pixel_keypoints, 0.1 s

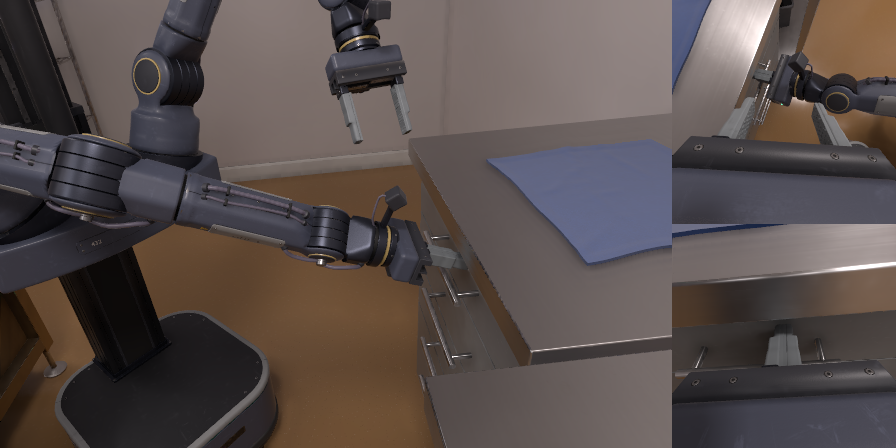R 198 59 745, 96 20 20, 8 51 -85, 0. L 69 -143 716, 25 97 -5, -94 23 -25, 70. Camera 516, -7 -85 -52

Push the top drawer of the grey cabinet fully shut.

R554533500 L524247501518367501570351501
